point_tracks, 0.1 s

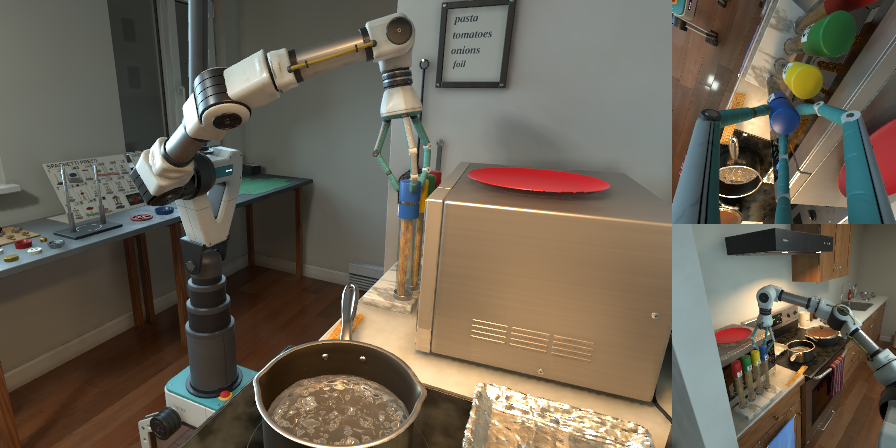R 159 -82 910, 15 97 20, 88 -4 -47, 40, tips 0 -27 199, 23 13 199, -23 13 199. Base. Camera 1384, 2 -96 -29
0: (402.4, 127.8, 0.886)
1: (396.0, 185.9, 0.924)
2: (423.1, 183.5, 0.895)
3: (0.000, -0.027, 0.199)
4: (0.023, 0.013, 0.199)
5: (-0.023, 0.013, 0.199)
base: (0.000, 0.000, 0.000)

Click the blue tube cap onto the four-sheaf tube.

0: (401.9, 126.2, 0.886)
1: (398.9, 184.0, 0.921)
2: (419.3, 182.1, 0.899)
3: (0.000, -0.016, 0.196)
4: (0.008, 0.005, 0.194)
5: (-0.010, 0.004, 0.196)
